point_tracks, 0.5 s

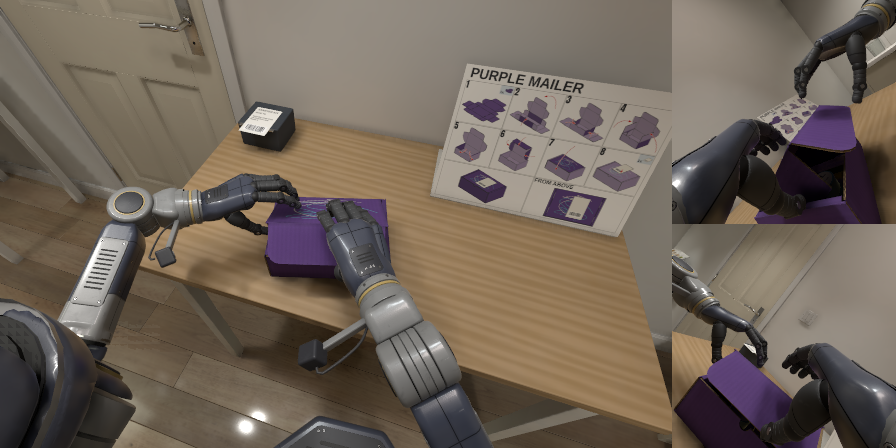R -5 31 529, -23 -4 97, -25 -96 -10, 80, tips 15 -1 125, 21 94 126, 4 94 125, -13 94 122, -28 96 106. L -108 -13 624, 68 30 67, -68 60 42, 72, tips 15 -5 125, 21 -93 125, 4 -92 125, -12 -93 121, -28 -94 107. Base. Head 12 52. Camera 1385, 0 -62 -79
0: (352.6, 251.6, 0.413)
1: (339.5, 271.9, 0.534)
2: (323.9, 212.5, 0.525)
3: (0.015, -0.001, 0.125)
4: (0.021, 0.094, 0.126)
5: (0.004, 0.094, 0.125)
6: (-0.013, 0.094, 0.122)
7: (-0.028, 0.096, 0.106)
10: (220.6, 193.2, 0.543)
11: (263.7, 230.4, 0.643)
12: (293.3, 200.7, 0.605)
13: (0.015, -0.005, 0.125)
14: (0.021, -0.093, 0.125)
15: (0.004, -0.092, 0.125)
16: (-0.012, -0.093, 0.121)
17: (-0.028, -0.094, 0.107)
base: (0.000, 0.000, 0.000)
head: (0.210, 0.906)

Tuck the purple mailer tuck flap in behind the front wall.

0: (352.2, 243.5, 0.452)
1: (340.1, 264.3, 0.573)
2: (325.6, 208.8, 0.564)
3: (0.015, -0.001, 0.124)
6: (-0.013, 0.095, 0.122)
10: (222.9, 196.3, 0.550)
11: (262.7, 235.5, 0.654)
12: (298.1, 199.7, 0.606)
13: (0.014, 0.014, 0.121)
14: (0.022, -0.092, 0.125)
16: (-0.012, -0.092, 0.122)
17: (-0.027, -0.093, 0.107)
